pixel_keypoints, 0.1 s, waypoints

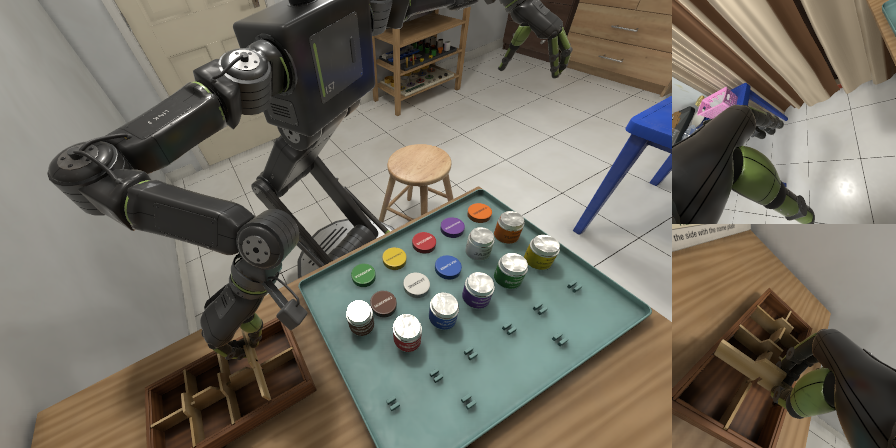R -148 202 516, 11 65 75, -86 45 -26, 0, tips 16 38 124, 24 54 125, 6 53 126, -10 42 58, -22 41 53. L 456 -367 730, 16 67 73, -77 -38 52, 96, tips 15 12 123, 21 -106 124, 4 -106 125, -13 -107 122, -28 -104 102. Base. Camera 570, -17 -67 -73

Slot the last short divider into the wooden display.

R383634507417675505405685505t501506498i499497499m500496498r500500500l500500500 L707179500 B500500500
